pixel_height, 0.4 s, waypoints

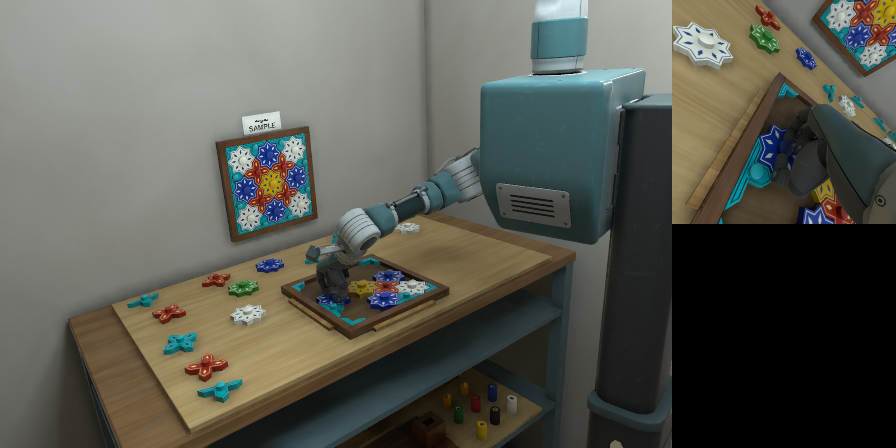R -50 551 1061, 1 100 1, -54 0 84, 8, tips 18 31 106, 19 63 108, 6 45 63, -10 43 56, -22 42 51. Base. Camera 580, -3 33 94, 100 8 0

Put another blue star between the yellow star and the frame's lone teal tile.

R333297032500500500504t500497500i500502500m500500500r500500500l501500500
